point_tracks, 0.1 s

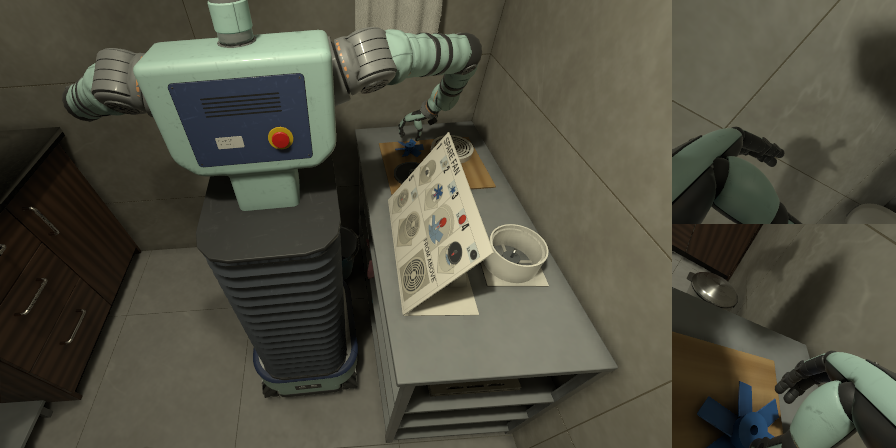R 277 -329 1280, 4 68 74, -82 -40 41, 45, tips 13 10 104, 20 69 106, 5 68 105. L -373 -391 1107, 4 67 74, 9 74 -67, 81, tips 13 10 103, 18 -89 104, 3 -89 105. Base. Camera 817, -4 -67 -74
0: (413.1, 105.3, 1.192)
1: (417.0, 137.7, 1.267)
2: (401.1, 132.5, 1.294)
3: (0.013, 0.010, 0.104)
4: (0.020, 0.069, 0.106)
5: (0.005, 0.068, 0.105)
10: (208.0, 64.6, 1.018)
11: (217.6, 110.2, 1.073)
12: (221.9, 94.6, 1.140)
13: (0.013, 0.010, 0.103)
14: (0.018, -0.089, 0.104)
15: (0.003, -0.089, 0.105)
base: (0.000, 0.000, 0.000)

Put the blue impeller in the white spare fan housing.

0: (412.3, 110.8, 1.207)
1: (416.4, 142.4, 1.282)
2: (400.6, 137.1, 1.310)
3: (0.013, 0.010, 0.105)
5: (0.005, 0.069, 0.105)
10: (208.1, 64.6, 1.018)
11: (217.6, 110.2, 1.073)
12: (221.9, 94.7, 1.141)
base: (0.000, 0.000, 0.001)
